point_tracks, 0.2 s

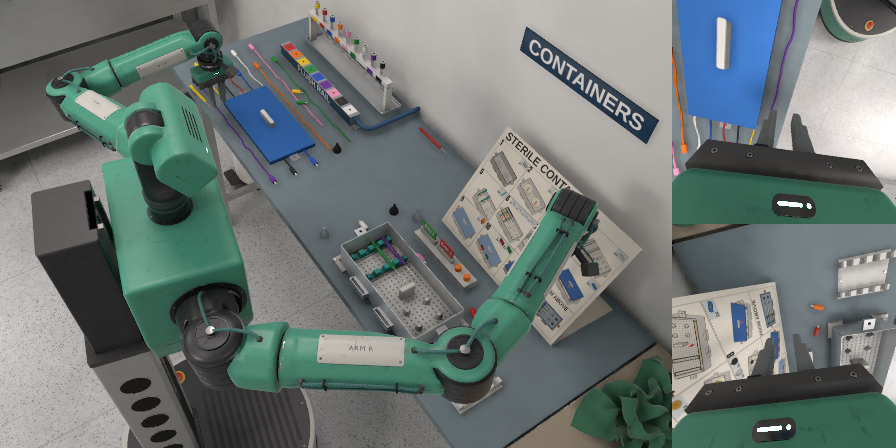R 433 109 1319, 0 63 77, -85 41 -33, 27. L -339 -356 1812, 0 64 77, -80 46 -38, 22. Base. Camera 1274, 0 -63 -77
0: (557.8, 240.0, 1.226)
1: (550.5, 270.4, 1.326)
2: (533.8, 280.1, 1.311)
10: (210.4, 63.9, 1.720)
11: (210.6, 101.7, 1.804)
12: (223.3, 96.1, 1.820)
base: (0.000, 0.000, 0.000)

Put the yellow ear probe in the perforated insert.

0: (557.8, 240.0, 1.226)
1: (550.5, 270.3, 1.326)
2: (533.8, 280.1, 1.311)
10: (201.5, 53.7, 1.748)
11: (202.1, 91.2, 1.833)
12: (214.6, 85.6, 1.849)
